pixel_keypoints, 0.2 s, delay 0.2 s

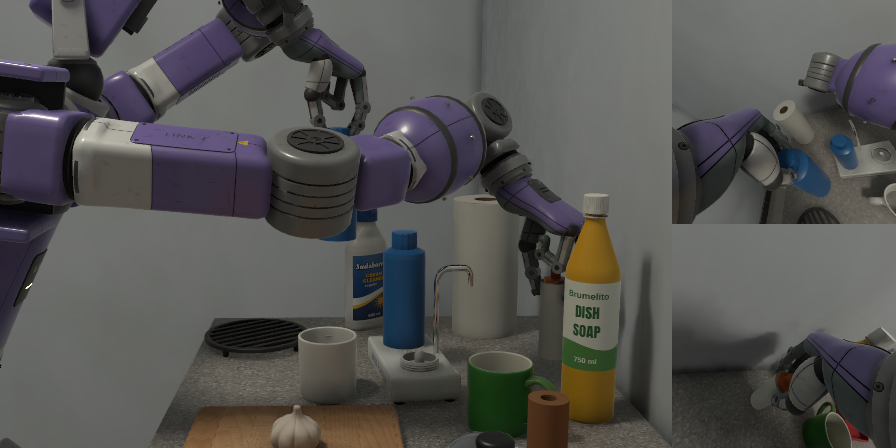R 271 78 1004, 1 99 17, 80 9 -59, 25, tips 15 26 124, 25 66 125, 6 66 125, -10 42 56. L 2 -125 1093, 0 99 16, -88 8 -47, 24, tips 16 -26 124, 24 -66 126, 6 -65 125, -10 -43 55. Base. Camera 371, -1 -99 -17

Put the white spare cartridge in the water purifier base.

R671411467655559459680562476t505541481i496479492m499478491r500500500 L500223500490359503509358496t503478493i498515495m500508497r500501501
